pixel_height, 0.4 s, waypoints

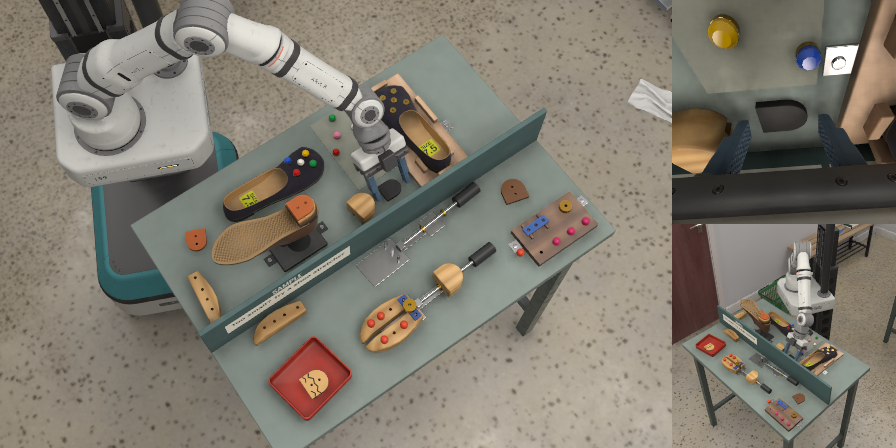R 51 1745 816, 26 88 -39, 83 0 56, 66. Camera 1766, -4 92 38, 100 4 0

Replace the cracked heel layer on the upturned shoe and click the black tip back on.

R390185018500500500468
